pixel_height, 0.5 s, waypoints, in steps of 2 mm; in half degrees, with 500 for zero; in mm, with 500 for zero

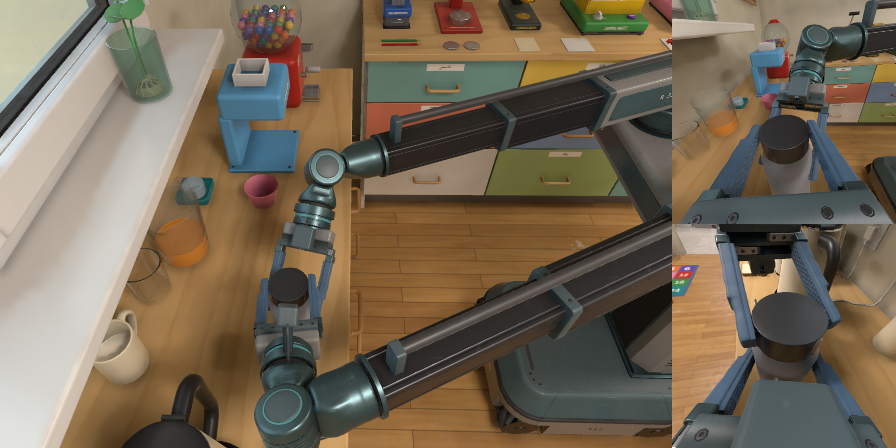R -86 646 385, -23 56 -80, -96 1 28, 68. L -86 581 389, -9 28 95, 100 0 10, 61. Camera 1573, -2 75 66, 100 2 0

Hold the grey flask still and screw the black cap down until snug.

R292308464500499500490 L287284495500500500518
